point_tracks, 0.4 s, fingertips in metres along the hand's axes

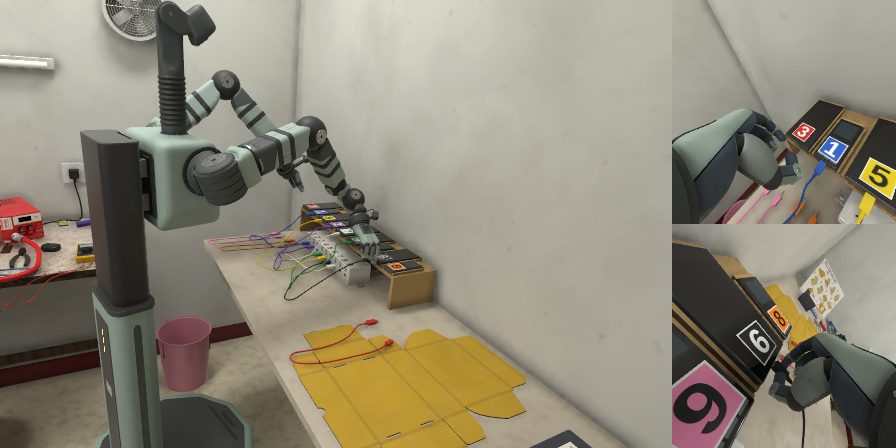R 99 116 1316, -6 97 22, 45 22 -86, 0, tips 14 30 90, 15 48 92, 6 38 53, -8 36 47. L -124 -125 1656, 43 83 36, 12 34 -93, 11, tips 14 -23 90, 15 -56 92, 5 -36 62, -8 -34 55. Base. Camera 647, 8 -94 -33
0: (371.2, 222.8, 1.290)
1: (366.4, 260.9, 1.325)
2: (369.9, 262.9, 1.307)
3 thumb: (0.014, 0.030, 0.090)
4 index: (0.015, 0.048, 0.092)
5 middle: (0.006, 0.038, 0.053)
6 ring: (-0.008, 0.036, 0.047)
10: (287.3, 161.9, 1.613)
11: (302.3, 191.0, 1.642)
12: (301.9, 188.8, 1.671)
13 thumb: (0.014, -0.023, 0.090)
14 index: (0.015, -0.056, 0.092)
15 middle: (0.005, -0.036, 0.062)
16 ring: (-0.008, -0.034, 0.055)
base: (0.000, 0.000, 0.000)

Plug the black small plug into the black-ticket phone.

0: (372.9, 222.4, 1.293)
1: (368.4, 260.4, 1.328)
2: (371.8, 262.4, 1.311)
3 thumb: (0.019, 0.053, 0.076)
4 index: (0.022, 0.024, 0.068)
10: (287.6, 162.0, 1.614)
11: (302.6, 191.2, 1.642)
12: (302.2, 188.9, 1.671)
15 middle: (0.005, -0.037, 0.063)
